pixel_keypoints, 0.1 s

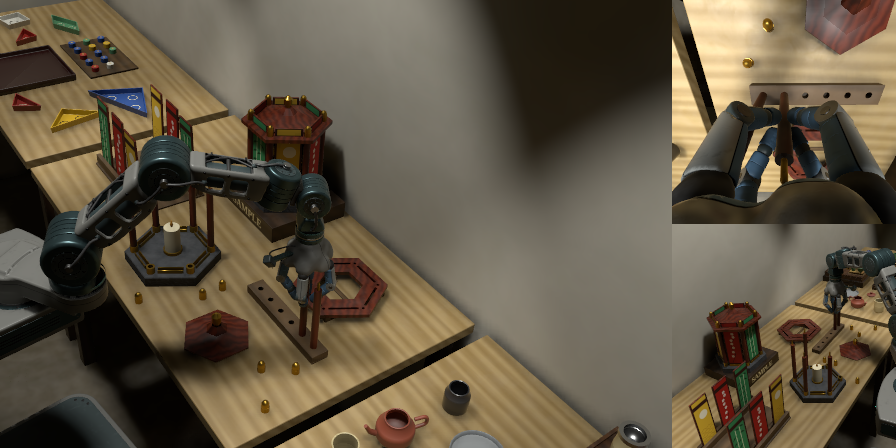R -67 154 1659, -8 80 60, 16 -58 80, 17, tips 0 -17 157, 18 0 157, 0 18 158, -19 0 157. Base. Camera 1269, 8 -80 -60

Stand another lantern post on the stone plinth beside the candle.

R472540500467610502470597498t500505500i495500500m500494500r505500500 B500500500
